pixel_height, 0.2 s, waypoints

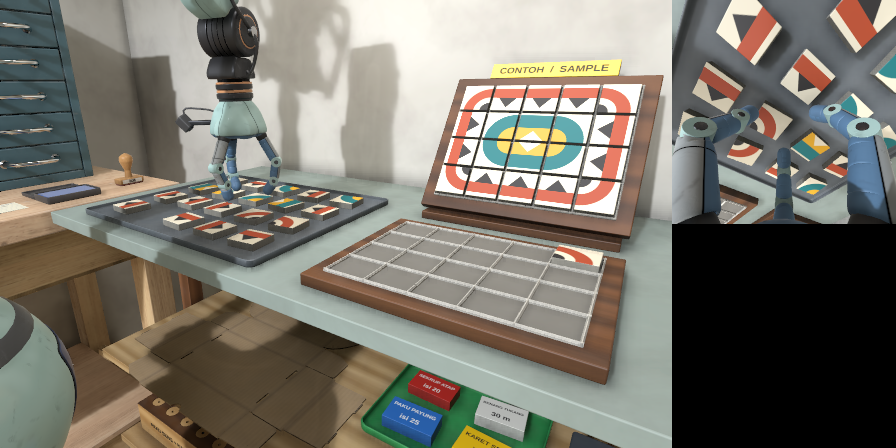R -166 171 728, 1 100 0, 47 -1 88, 65, tips 0 -41 146, 35 20 147, -35 20 147. Base. Camera 229, 0 31 95, 100 1 0

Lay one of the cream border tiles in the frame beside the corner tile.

R228189051500511501500t500500500i500500500m500500500 B500500500
